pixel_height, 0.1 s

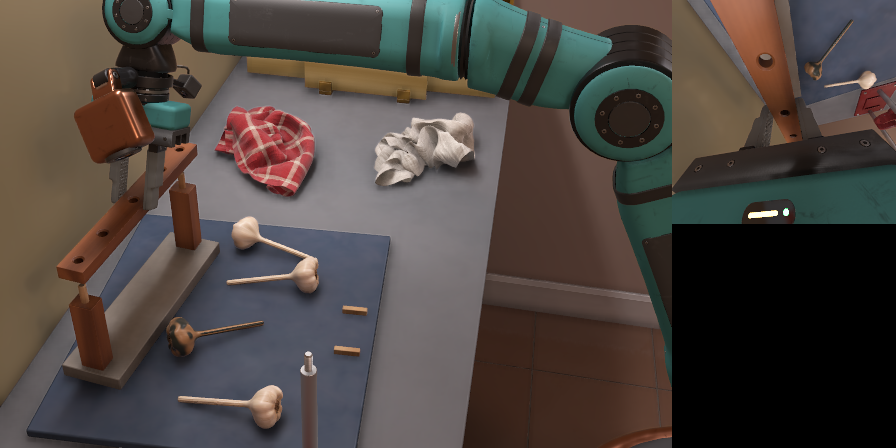R -244 630 925, -12 93 -35, 95 0 -32, 33. Camera 822, 0 59 81, 100 0 0

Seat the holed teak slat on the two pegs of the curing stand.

R134208174500500500490
